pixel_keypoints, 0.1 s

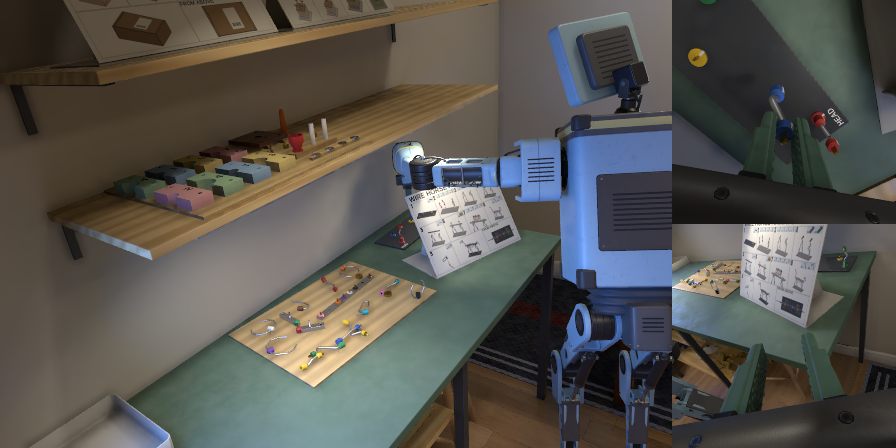R 979 -181 1777, -91 35 23, 9 -38 92, 32. L 291 -87 2032, 12 93 35, -4 36 -93, 15. Base. Camera 916, -12 -91 -40

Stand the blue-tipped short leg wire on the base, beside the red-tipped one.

R815402500782424500776418500 L558431497560475502559472496 B500500500
